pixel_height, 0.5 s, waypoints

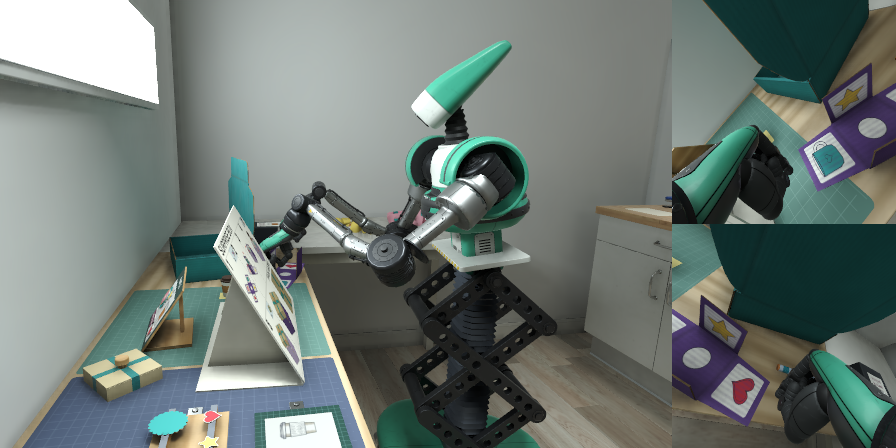R -148 396 1511, 6 100 0, -99 6 8, 0, tips 21 44 80, 17 48 124, 6 44 74, -10 40 66, -22 38 59. L -169 400 1228, 6 100 -1, 99 -6 -10, 0, tips 21 -44 81, 18 -47 124, 6 -44 74, -10 -40 66, -22 -38 60. Base. Camera 454, 0 20 98, 100 -2 0

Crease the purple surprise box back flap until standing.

R293256018499504500500t500501500i499500500m500500500r500500500l500500501 L274282020500503500500t500500500i500499501m500500500r500500500l500500500 B500500500
